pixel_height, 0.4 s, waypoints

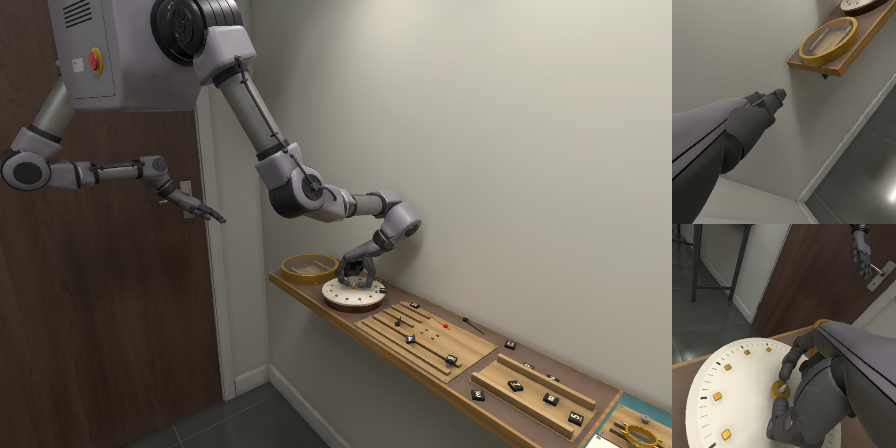R 47 436 910, -12 99 -12, -93 -7 35, 11, tips 16 28 108, 22 63 111, 5 44 64, -12 43 56, -28 40 51. L -482 358 1183, 0 100 0, -95 1 -32, 29, tips 56 -104 75, 30 -143 96, 5 -153 102, -20 -145 97, -44 -123 85. Base. Camera 466, 0 28 96, 100 0 0

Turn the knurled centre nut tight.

R352286029500500499505t499497500i501505499m500499510r500498509l501498507 L191228108500500500499t500500500i500500500m500500500r500500500l500500500 B500500500
